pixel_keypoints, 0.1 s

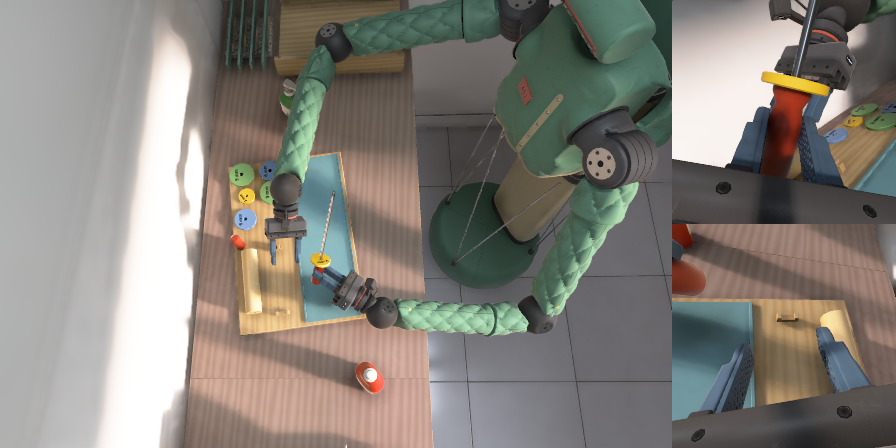R -145 101 1498, -4 95 32, -95 7 -32, 57. L -46 130 1452, -83 -56 2, 35 -49 80, 27. Base. Camera 1607, -5 -33 -94

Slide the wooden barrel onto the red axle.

R434492502445544513419547514 L518604500484565492482571507 B500500500
